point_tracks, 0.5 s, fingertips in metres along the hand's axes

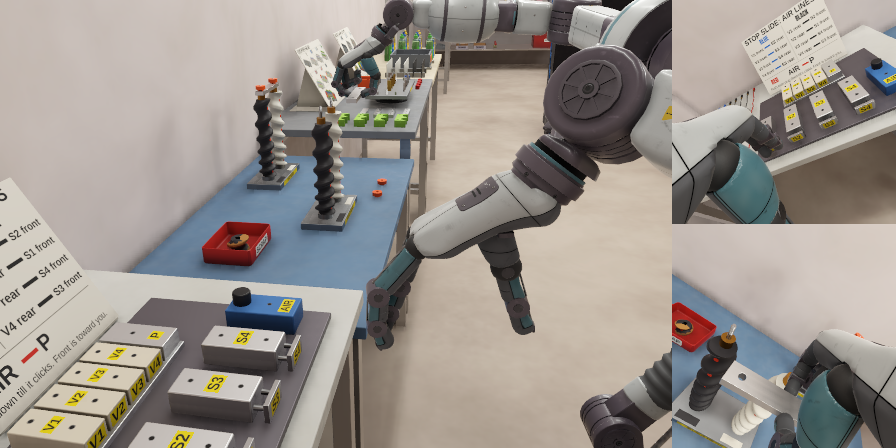R 57 -355 1623, 4 91 40, -98 -5 21, 11, tips 24 35 133, 26 78 135, 9 55 79. L 121 101 595, 4 92 40, 100 -3 -2, 119, tips 22 14 152, 30 -130 154, 6 -130 154. Base. Camera 664, -4 -92 -40
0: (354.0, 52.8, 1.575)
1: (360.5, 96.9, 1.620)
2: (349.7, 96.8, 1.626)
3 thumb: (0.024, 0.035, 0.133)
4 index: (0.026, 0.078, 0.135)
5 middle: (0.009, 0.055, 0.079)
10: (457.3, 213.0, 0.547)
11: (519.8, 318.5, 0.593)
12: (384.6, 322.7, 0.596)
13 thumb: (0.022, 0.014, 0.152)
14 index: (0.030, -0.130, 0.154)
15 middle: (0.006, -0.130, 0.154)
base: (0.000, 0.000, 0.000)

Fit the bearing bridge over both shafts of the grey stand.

0: (326.1, 49.4, 1.547)
1: (331.7, 94.3, 1.594)
2: (324.6, 94.3, 1.598)
3 thumb: (0.025, 0.044, 0.130)
4 index: (0.028, 0.069, 0.131)
10: (456.8, 213.2, 0.547)
11: (519.3, 318.6, 0.593)
12: (384.1, 322.7, 0.596)
